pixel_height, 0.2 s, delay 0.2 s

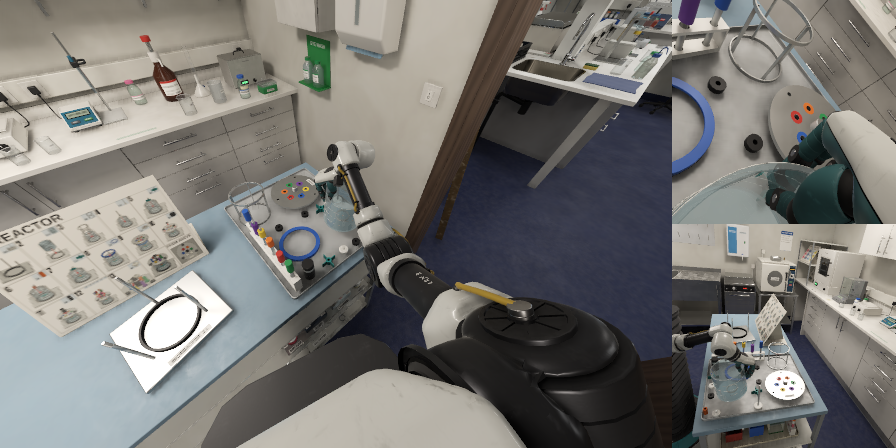R -36 556 586, 0 100 0, -91 0 42, 0, tips 16 38 124, 21 50 126, 5 50 125, -12 45 121, -27 49 109. Base. Head -25 50. Camera 688, 0 77 64, 100 0 0

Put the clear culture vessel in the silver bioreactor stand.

R315179209493528494500t504533483i498480490m500492495r500499499l500500500 E501500
